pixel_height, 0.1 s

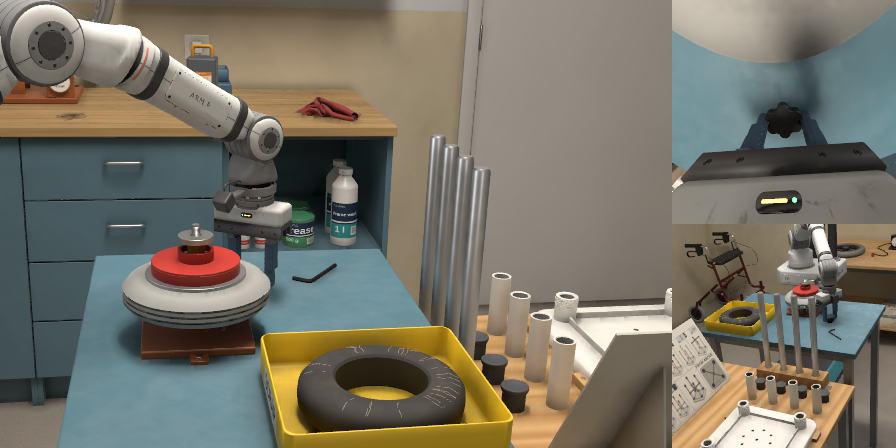R -111 509 1319, 0 100 0, -95 0 32, 46. Base. Camera 534, 1 30 95, 100 -4 0

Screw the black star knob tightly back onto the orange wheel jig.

R252269036500500500488
